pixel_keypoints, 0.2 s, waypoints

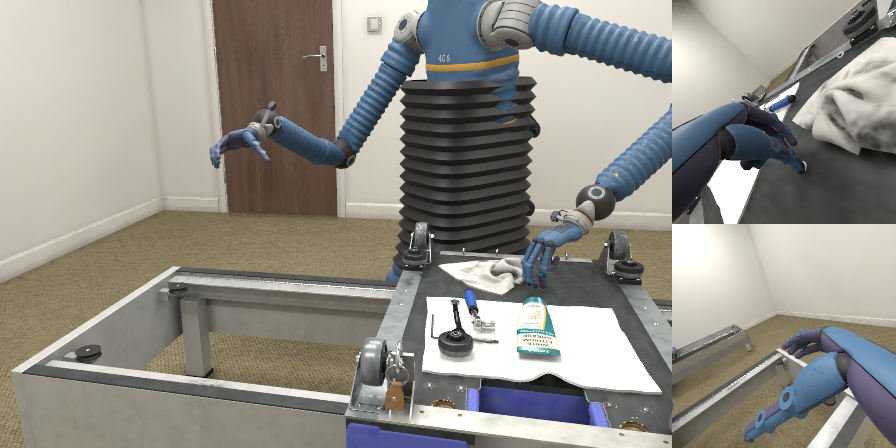R -261 -182 1589, 23 68 -70, -96 1 -30, 116, tips 15 -27 139, 23 111 142, 6 111 142, -11 111 137. L 476 136 1333, -23 97 13, 85 13 51, 22, tips 15 -21 144, 24 -59 142, 6 -59 142, -9 -32 70. Camera 517, -2 -96 -27

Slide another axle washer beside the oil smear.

R402366500431402500382401500 L711519486701593486690591490t500499500i500500500r500500500
